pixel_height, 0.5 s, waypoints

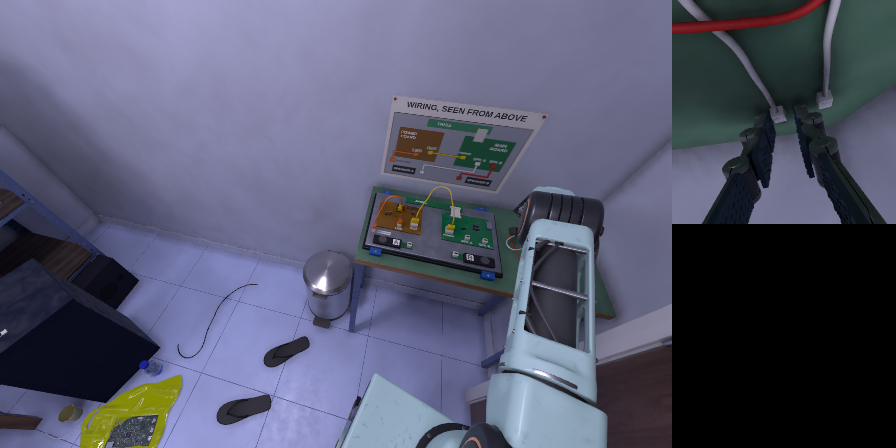R 733 716 531, 74 65 16, -21 -1 98, 21. Base. Camera 739, 0 78 63, 100 0 0

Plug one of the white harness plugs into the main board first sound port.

R557236022500499500479 B500500500
